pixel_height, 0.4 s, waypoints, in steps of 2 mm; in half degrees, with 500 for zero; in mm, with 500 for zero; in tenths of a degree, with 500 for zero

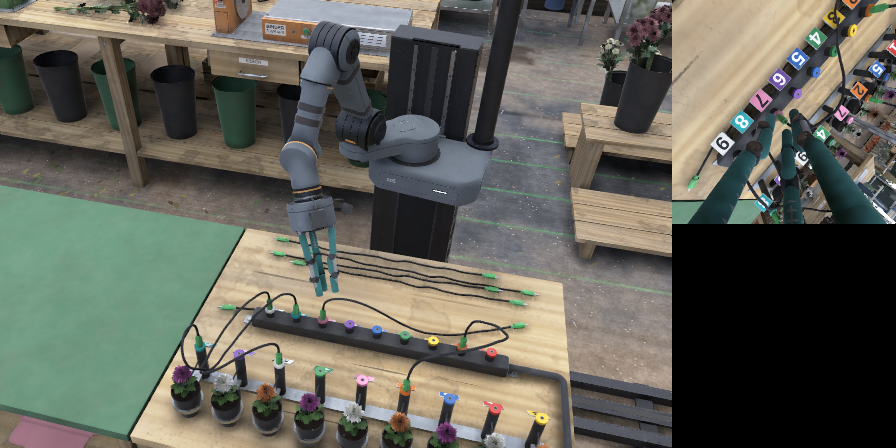R -3 942 934, 20 85 -49, 94 -30 -14, 26. Base. Camera 1861, 1 63 78, 100 -2 0

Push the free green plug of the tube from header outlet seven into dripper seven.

R360275472535534481500 B500500500
